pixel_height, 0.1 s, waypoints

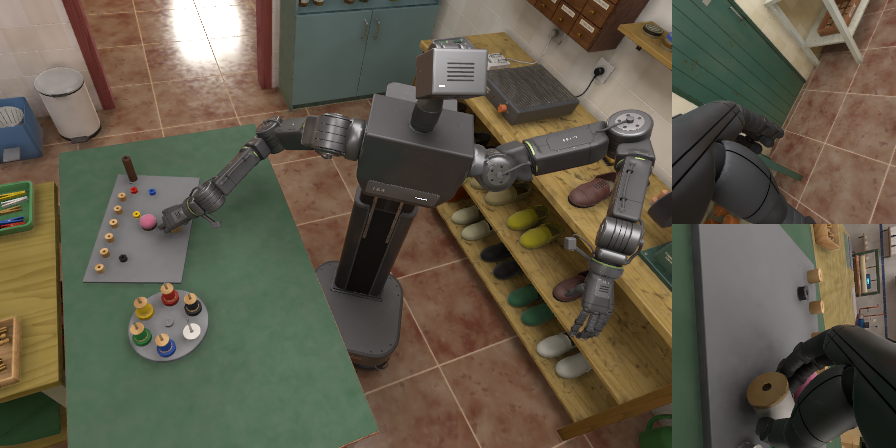R -368 1124 798, -32 85 42, -79 0 -61, 27, tips 13 18 104, 19 58 105, 5 58 105, -8 34 49, -18 34 44. L 640 823 420, 0 100 0, 18 0 98, 81, tips 13 10 103, 18 -89 104, 3 -90 105, -11 -90 102, -24 -88 86. Base. Camera 1156, 10 79 60, 99 -12 0

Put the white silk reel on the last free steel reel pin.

R172222046500500500486t501514497i499492498m500494498r500500499l500499500 L571312333 B500500500
